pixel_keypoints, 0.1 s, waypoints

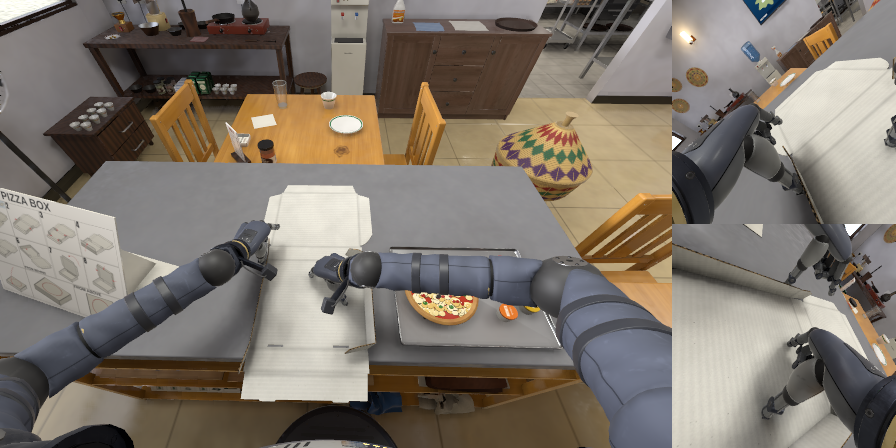R -25 170 727, 0 64 77, -76 -50 41, 73, tips 14 -14 122, 14 105 124, 6 43 74, -10 40 66, -21 39 60. L -180 55 755, 10 31 94, -25 93 -28, 70, tips 11 13 122, 15 -101 125, 6 -44 74, -10 -40 66, -22 -39 59. Base. Camera 680, 0 -64 -77

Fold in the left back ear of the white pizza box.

R490562508503611509479581504t502503501i501501500m500500500r500500500l500500499 L426513512437552513445510508t505499501i500496498m500500500r500500500l500500500 B500500500
